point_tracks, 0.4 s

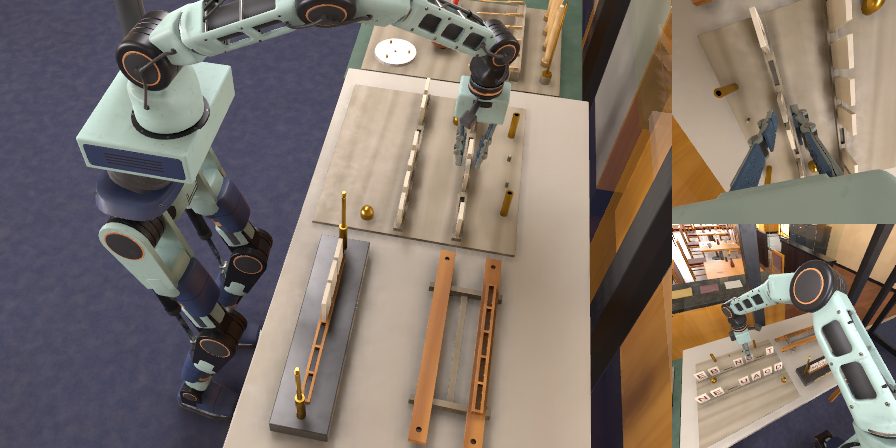R 277 -140 1464, -2 63 77, -98 -18 13, 26. Base. Camera 1145, 0 -63 -77
0: (478.5, 111.7, 1.371)
1: (479.6, 157.2, 1.461)
2: (457.4, 153.5, 1.467)
base: (0.000, 0.000, 0.000)

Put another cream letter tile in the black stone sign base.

0: (477.8, 114.7, 1.376)
1: (479.6, 159.7, 1.466)
2: (457.4, 156.1, 1.472)
